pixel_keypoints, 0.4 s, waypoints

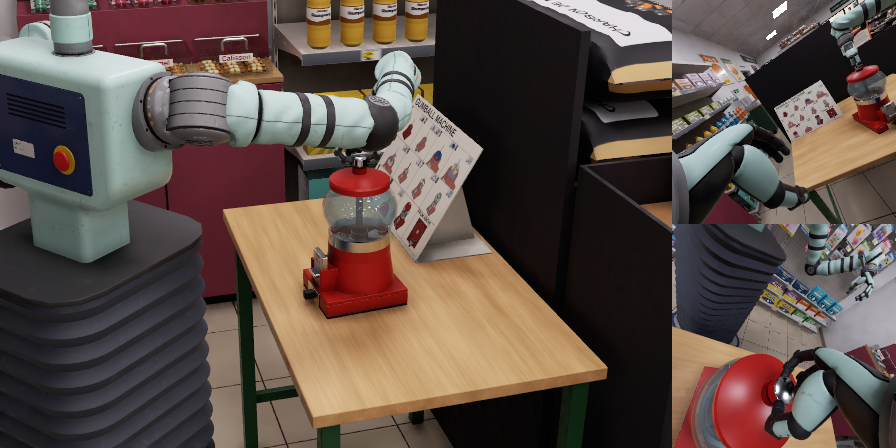R 50 -122 2013, 14 92 37, -95 2 31, 13, tips 12 21 90, 21 57 91, 6 36 57. L -479 -275 2178, 35 89 30, -83 44 -35, 44, tips 12 -11 105, 18 -67 105, 3 -68 105. Base. Camera 1037, 0 -91 -42

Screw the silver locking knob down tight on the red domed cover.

R520324503525412497522408500t504509497i495489495m500500497 L260236499271320500295305499t500500500i500500500m500500500 B500500500
